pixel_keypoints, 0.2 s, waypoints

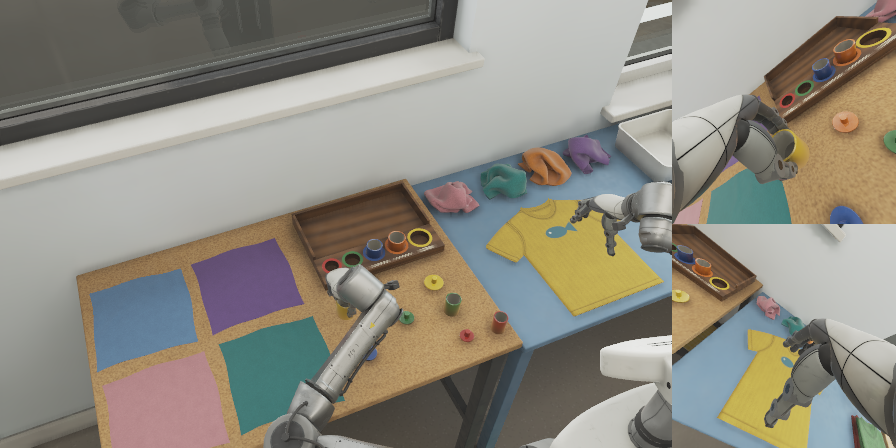R 627 26 1512, 2 69 73, -38 -67 64, 104, tips 9 -10 133, 25 112 135, 7 113 135, -11 113 131. L 25 194 1527, 1 68 73, 38 67 -63, 45, tips 14 -20 134, 26 -81 136, 7 -81 135, -11 -46 61. Base. Camera 1338, -2 -68 -73

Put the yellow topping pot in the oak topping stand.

R768462500770540500738489500 L517552499521609502513587496t501483497i499509498m500508498r500500500 B500500499
